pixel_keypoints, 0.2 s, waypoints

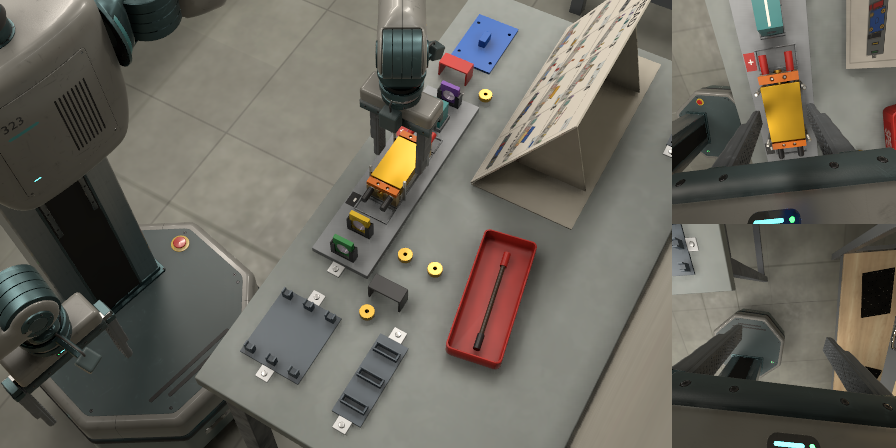R -357 225 1258, 5 51 86, -69 63 -34, 128. L 111 -119 1528, 5 52 86, 85 43 -31, 71. Base. Camera 2198, -5 -51 -86

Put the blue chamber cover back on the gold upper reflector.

R224684500 L573299494 B500500500
